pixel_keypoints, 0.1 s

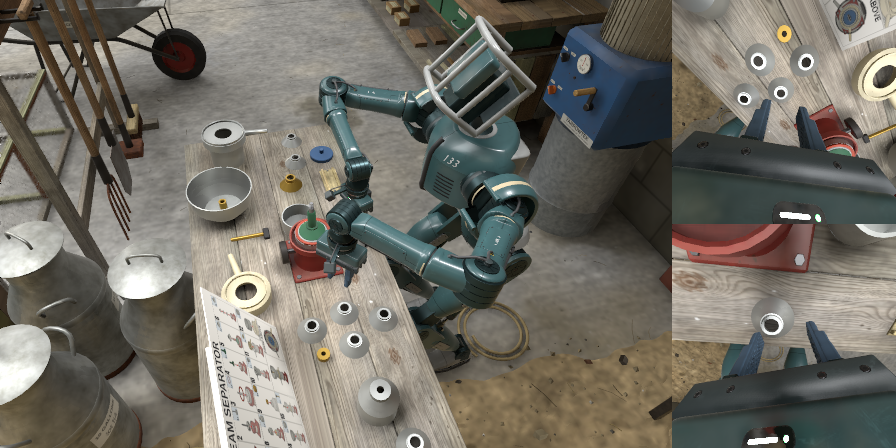R 60 -13 1446, -1 67 74, -54 -63 56, 60. L 9 130 1127, -4 70 71, -85 -40 35, 36. Base. Camera 1854, 1 -68 -74

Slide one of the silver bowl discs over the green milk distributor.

R524459497529512497514489497 L518548478505586483524604481 B500500500
